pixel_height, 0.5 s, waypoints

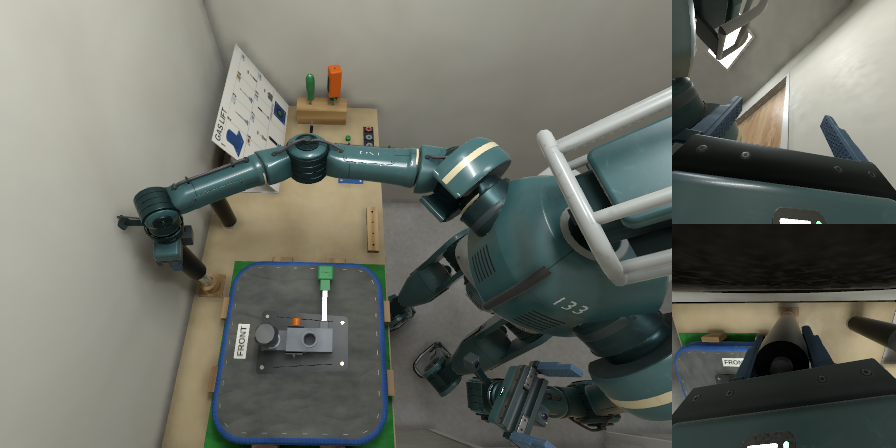R -352 721 281, -20 98 -6, -20 2 98, 49. L 346 543 -22, 11 -99 -5, -59 -2 -81, 110. Base. Camera 964, 2 89 45, 100 -3 0

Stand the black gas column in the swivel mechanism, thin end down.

R169242330500495500490 L560406421500500500500 B500500500
